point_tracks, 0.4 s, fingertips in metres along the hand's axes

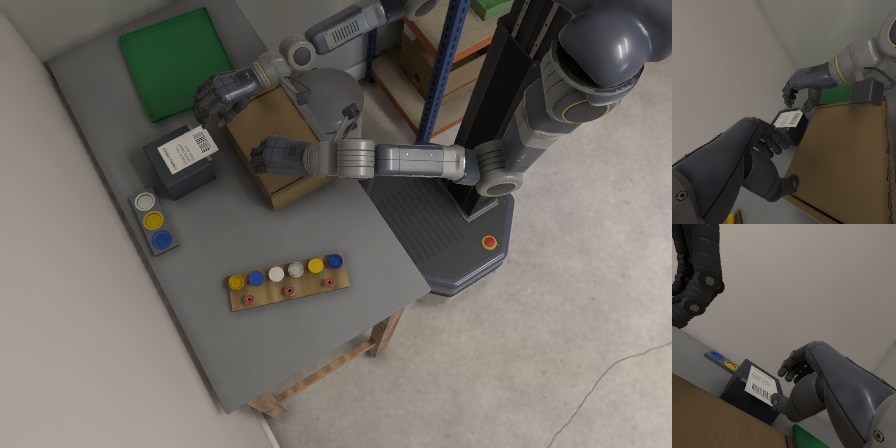R -267 -220 1272, -60 60 53, -61 9 -79, 26, tips 15 27 124, 21 68 125, 4 68 125, -13 70 122, -28 72 109. L -120 -130 1220, -27 18 95, 92 34 20, 40, tips 15 -19 124, 21 -74 125, 4 -74 125, -12 -75 121, -28 -77 110. Base. Camera 2026, -1 -36 -93
0: (240.1, 80.9, 1.208)
1: (219.9, 122.0, 1.290)
2: (203.5, 121.1, 1.254)
3 thumb: (0.015, 0.027, 0.124)
4 index: (0.021, 0.068, 0.125)
5 middle: (0.004, 0.068, 0.125)
6 ring: (-0.013, 0.070, 0.122)
7 little: (-0.028, 0.072, 0.109)
10: (288.1, 142.4, 1.107)
11: (290.6, 165.6, 1.226)
12: (263.2, 155.2, 1.214)
13 thumb: (0.015, -0.019, 0.124)
14 index: (0.021, -0.074, 0.125)
15 middle: (0.004, -0.074, 0.125)
16 ring: (-0.012, -0.075, 0.121)
17 little: (-0.028, -0.077, 0.110)
base: (0.000, 0.000, 0.000)

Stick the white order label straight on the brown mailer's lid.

0: (234.3, 88.7, 1.216)
1: (218.7, 128.4, 1.305)
2: (200.3, 128.9, 1.268)
3 thumb: (0.015, 0.024, 0.124)
4 index: (0.021, 0.070, 0.125)
5 middle: (0.004, 0.069, 0.125)
10: (287.9, 142.5, 1.107)
11: (288.4, 165.0, 1.225)
12: (265.1, 156.0, 1.215)
13 thumb: (0.015, -0.023, 0.124)
14 index: (0.021, -0.069, 0.125)
15 middle: (0.004, -0.069, 0.125)
16 ring: (-0.012, -0.070, 0.121)
17 little: (-0.028, -0.073, 0.110)
